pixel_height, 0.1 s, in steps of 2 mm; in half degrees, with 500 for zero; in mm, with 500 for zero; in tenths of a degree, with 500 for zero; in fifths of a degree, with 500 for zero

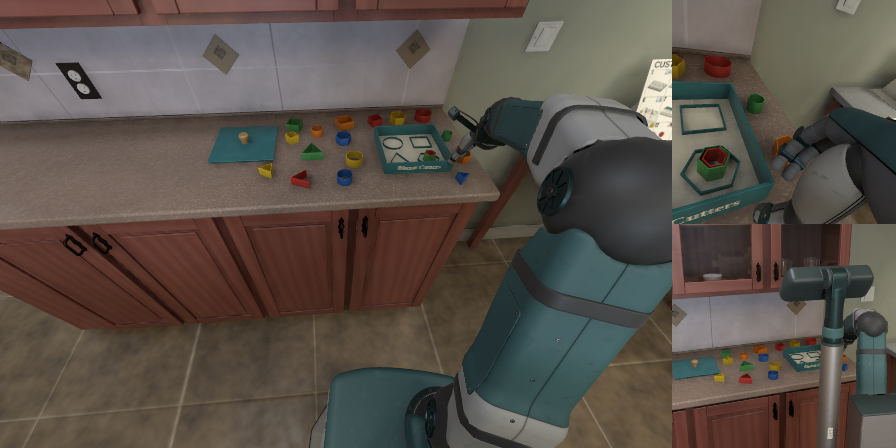R 330 444 622, -27 93 25, 68 -1 74, 34, tips 15 22 125, 24 71 125, 6 71 125. Base. Head 6 50. Camera 1426, 0 76 65, 100 0 0

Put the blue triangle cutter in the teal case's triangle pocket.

R460158490508514508499t500500500i500500500m500500500
